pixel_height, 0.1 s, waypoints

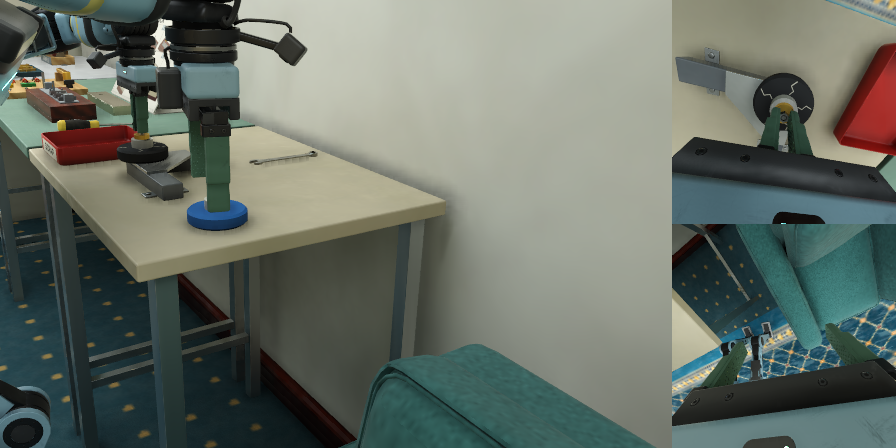R -124 193 636, 0 100 0, 32 0 -95, 110. L -382 277 1279, -1 100 0, -59 -1 81, 12. Base. Camera 380, 1 35 94, 100 -3 0

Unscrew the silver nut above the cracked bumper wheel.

R208181186500500500500 L141125102501418499488 B500500500
